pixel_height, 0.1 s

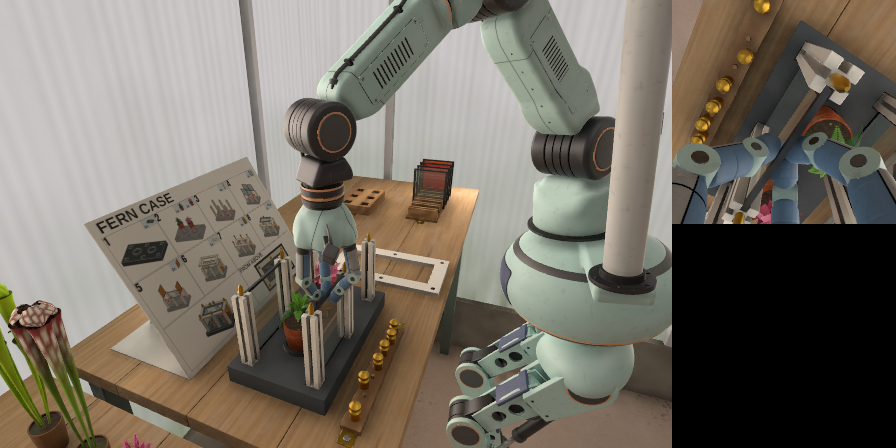R -20 347 500, 1 100 -1, -92 2 40, 0, tips 0 -11 145, 6 4 145, -5 4 145. Base. Camera 504, -1 42 91, 100 2 0

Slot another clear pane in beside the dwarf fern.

R327293155500500500500t500499500i501500500m499500500 B500500500
